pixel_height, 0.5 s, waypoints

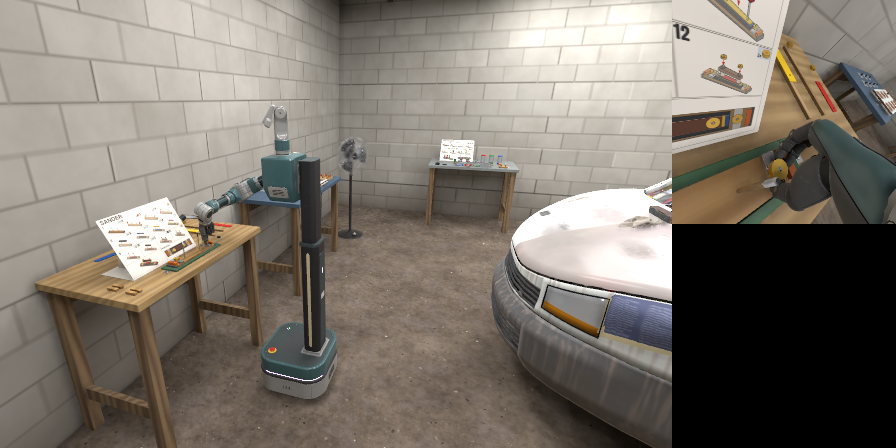R -698 722 1788, 1 100 0, -34 1 94, 24, tips 13 27 124, 24 67 125, 6 64 125, -9 41 57, -22 42 51. Base. Camera 768, 0 33 94, 100 0 0

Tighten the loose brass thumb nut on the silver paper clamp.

R204240046498383500506t501497500i500502500m500505500r500499504l501498503 B500500500
